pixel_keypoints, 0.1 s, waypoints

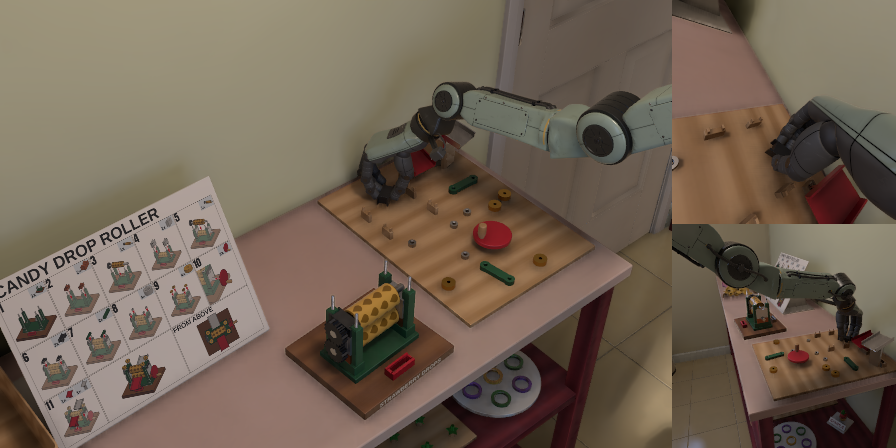R 101 -67 2092, 0 76 65, -96 -17 20, 18, tips 20 38 148, 27 75 150, 5 74 150, -16 72 145. Base. Camera 1358, 0 -75 -66

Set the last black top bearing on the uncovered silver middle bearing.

R550375497554448498543444497t502523492i500486495m500492497r500496499 B501500500
